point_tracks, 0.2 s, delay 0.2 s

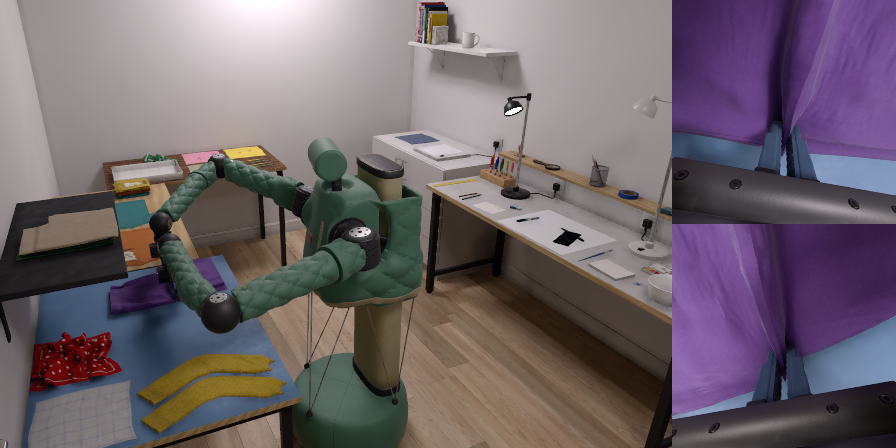R -696 189 2208, 0 92 39, -91 16 -38, 8. L -603 269 2019, 0 92 40, 91 -16 38, 8. Base. Camera 1065, 0 -92 -40
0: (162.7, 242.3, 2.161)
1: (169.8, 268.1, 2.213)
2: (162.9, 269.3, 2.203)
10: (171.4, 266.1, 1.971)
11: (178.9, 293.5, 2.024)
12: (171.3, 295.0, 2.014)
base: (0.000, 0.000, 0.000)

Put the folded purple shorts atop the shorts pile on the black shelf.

0: (162.3, 239.5, 2.156)
1: (169.3, 265.4, 2.208)
2: (162.7, 266.6, 2.198)
10: (170.6, 263.0, 1.966)
11: (177.9, 290.7, 2.018)
12: (171.2, 292.1, 2.009)
